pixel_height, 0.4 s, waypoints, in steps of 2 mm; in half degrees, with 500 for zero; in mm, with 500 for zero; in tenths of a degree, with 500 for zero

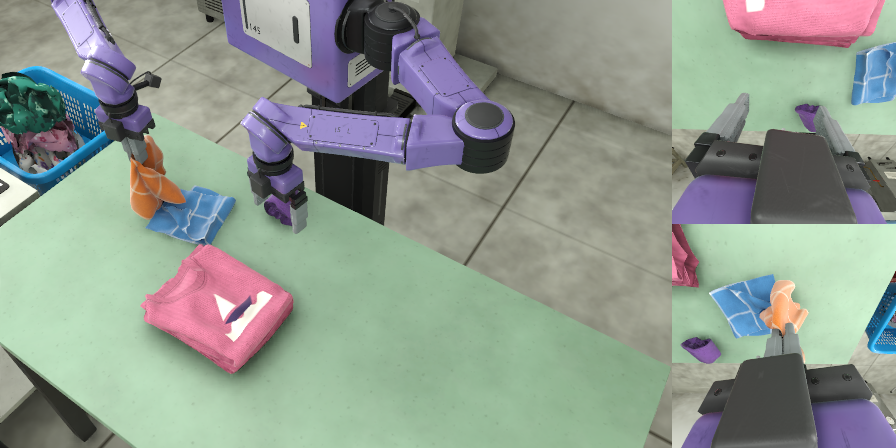R -409 873 930, 0 100 0, -93 0 38, 6. L -110 872 777, 0 100 0, -73 0 68, 94. Base. Camera 1835, 0 76 65, 100 0 0

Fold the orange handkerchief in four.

R136155481500521500495 L279210481 B500500500
